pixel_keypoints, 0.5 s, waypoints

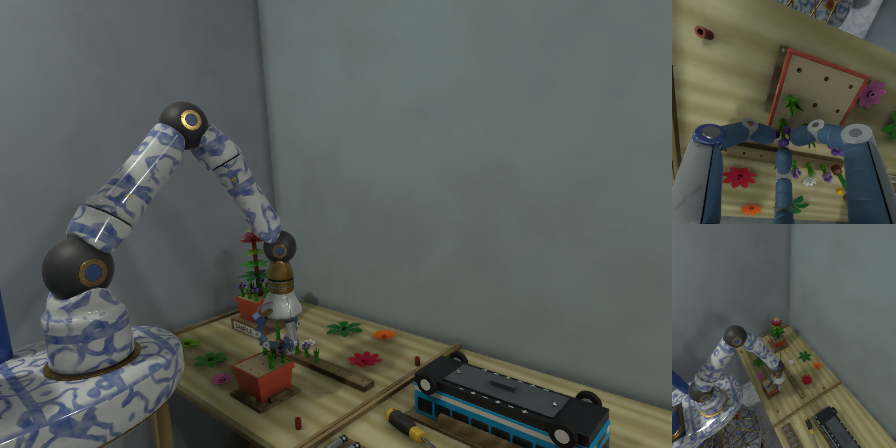R -125 295 1136, 0 97 24, -53 -20 82, 18, tips 0 -19 132, 14 8 130, -15 8 131. Base. Camera 599, -6 -98 -18

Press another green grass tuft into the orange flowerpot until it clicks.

R456596537463670534452661534t500498501i504502503m497501502 B500500500
